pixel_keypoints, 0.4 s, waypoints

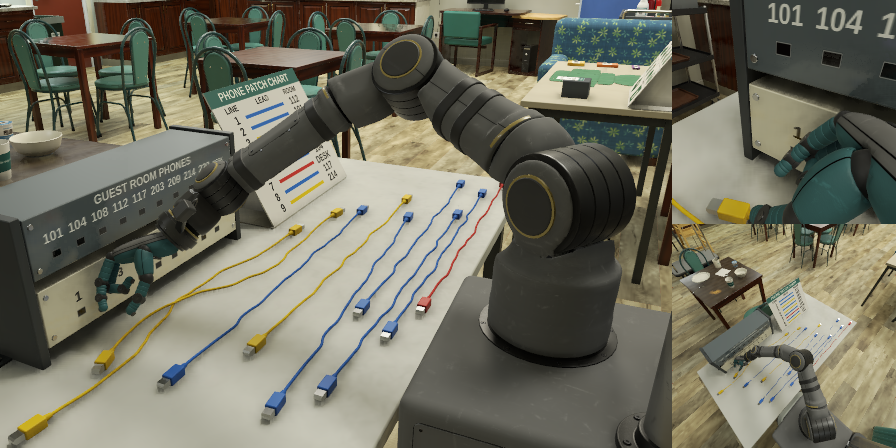R -299 111 824, -15 94 -31, -97 -9 22, 17, tips 13 18 104, 13 60 105, 5 36 62. Base. Camera 1312, 0 -92 -39

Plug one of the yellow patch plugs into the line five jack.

R293529480284659478256652480t499499500i500502500m500500500 B500500500
